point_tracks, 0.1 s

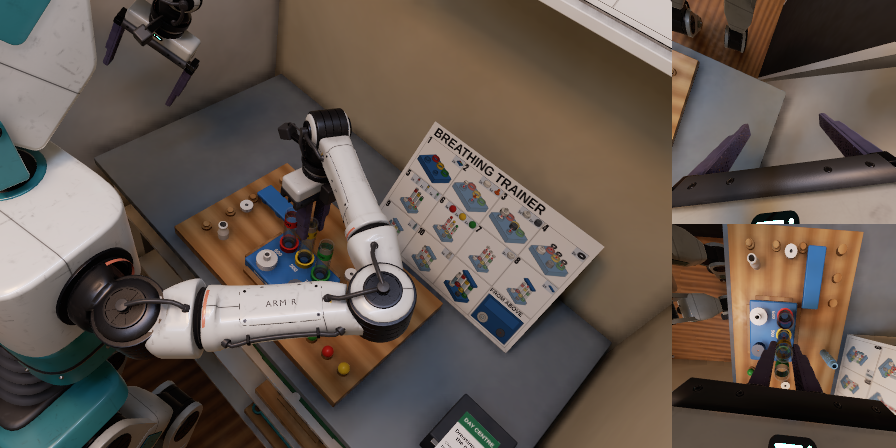R -50 7 1033, -14 61 78, 77 -43 47, 29. L -400 -297 1078, -55 39 74, -79 -52 -32, 128. Base. Camera 993, 14 -60 -78
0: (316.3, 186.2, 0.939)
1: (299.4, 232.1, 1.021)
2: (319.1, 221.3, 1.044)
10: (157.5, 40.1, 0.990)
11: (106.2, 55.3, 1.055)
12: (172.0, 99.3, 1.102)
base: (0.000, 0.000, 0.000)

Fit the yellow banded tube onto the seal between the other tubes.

0: (315.6, 187.9, 0.943)
1: (301.6, 231.7, 1.029)
2: (315.6, 224.1, 1.045)
